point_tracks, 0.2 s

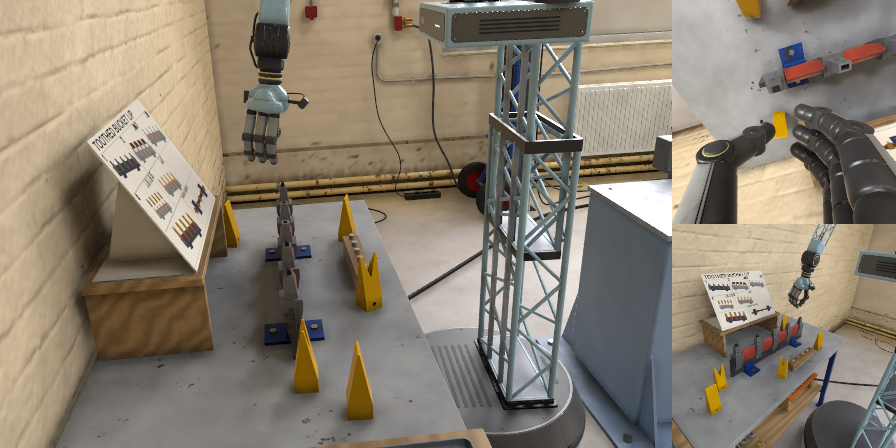R -182 -184 1540, -9 95 31, -22 28 -93, 22, tips 0 -24 176, 30 21 178, 0 22 178, -30 21 178. Camera 660, -4 -93 -37
0: (267.5, 104.8, 1.503)
1: (267.4, 150.2, 1.560)
2: (262.0, 153.0, 1.520)
3: (0.000, -0.024, 0.176)
4: (0.030, 0.021, 0.178)
5: (0.000, 0.022, 0.178)
6: (-0.030, 0.021, 0.178)

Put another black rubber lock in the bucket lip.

0: (253.6, 100.9, 1.520)
1: (256.4, 146.1, 1.576)
2: (248.1, 148.6, 1.539)
3: (0.000, -0.025, 0.176)
5: (0.000, 0.021, 0.178)
